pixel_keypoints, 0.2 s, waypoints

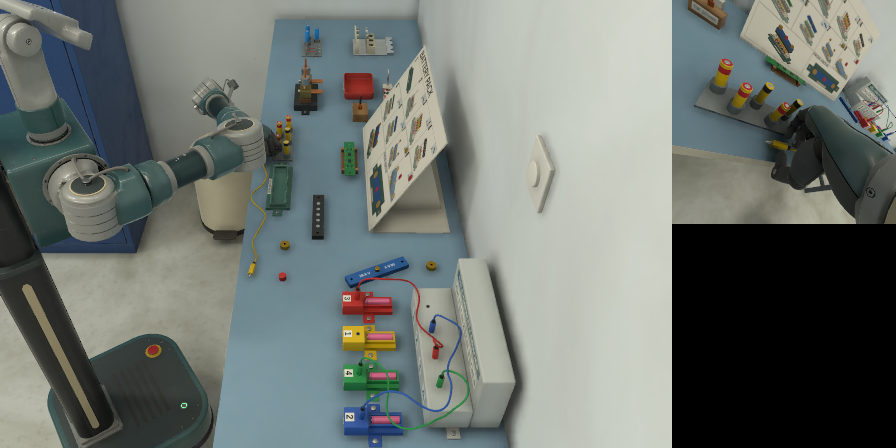R -195 -180 1690, 14 75 65, 95 10 -31, 13, tips 17 27 107, 18 66 108, 6 44 74, -10 40 67, -21 39 60. Base. Camera 1040, 1 -72 -69

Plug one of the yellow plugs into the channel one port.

R418346502420401503434403501t500500499i500499500m500500500r500500500l500500500 B500500500
